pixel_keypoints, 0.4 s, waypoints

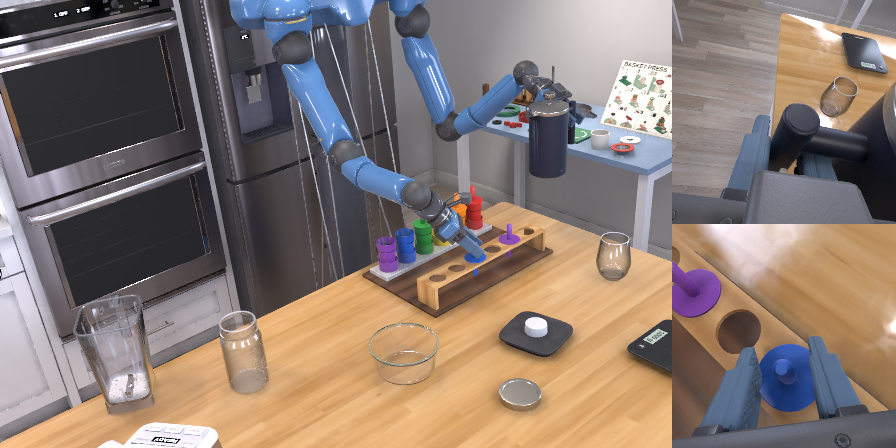R 373 63 1909, 75 61 26, -5 45 -89, 40. L 689 -300 2080, 51 71 -49, -84 28 -47, 24. Base. Camera 1049, -11 -89 -44

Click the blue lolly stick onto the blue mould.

R607493501637527501640543501 L708304500733343503737341497 B500500500
